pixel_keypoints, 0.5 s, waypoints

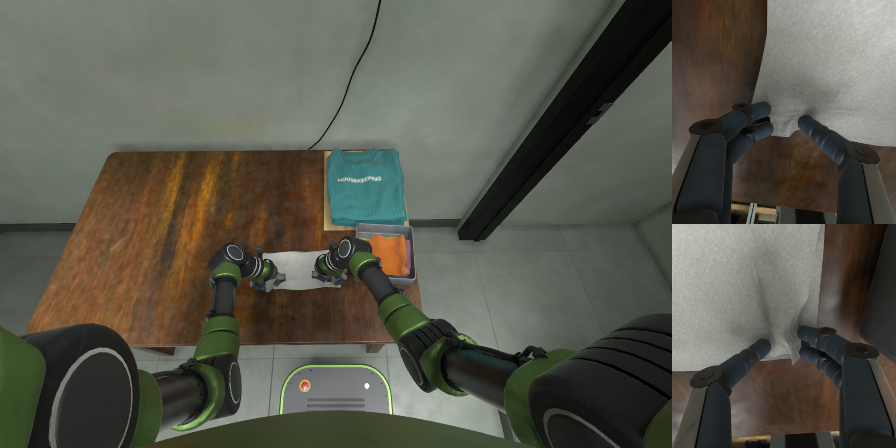R -19 185 1032, 1 50 87, 100 0 -1, 28, tips 0 -22 145, 12 22 146, -12 23 146. L -223 200 1023, -1 50 87, 99 -11 7, 26, tips 0 23 145, 12 -22 146, -12 -18 146. Base. Head 0 60. Camera 1005, 0 -50 -87

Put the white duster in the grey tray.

R494556483485577484503577485t500496500i500504500m500502500 L423566483440584486421587484t500510500i500489500m500486500 B500500500 E501500
